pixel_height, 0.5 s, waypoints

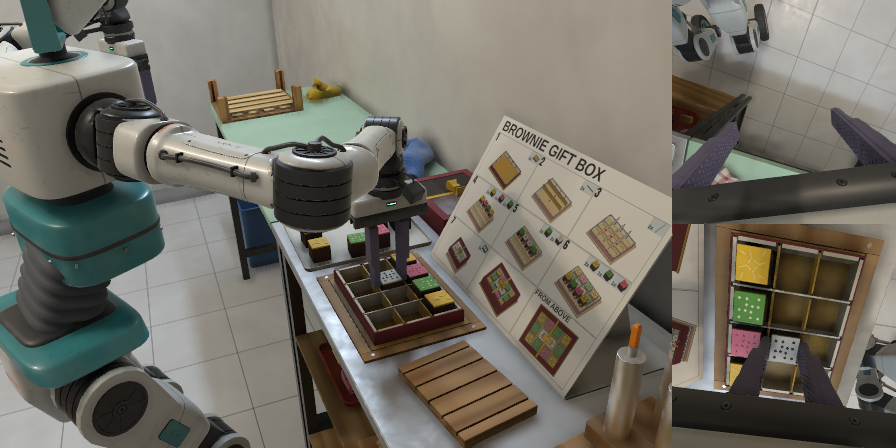R 50 577 888, 0 100 0, -95 0 -32, 38. L -494 383 1351, 0 100 0, -72 0 69, 128. Base. Camera 620, -4 47 88, 100 8 0

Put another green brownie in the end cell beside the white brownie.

R387257073499500499500 L137112236500500500500
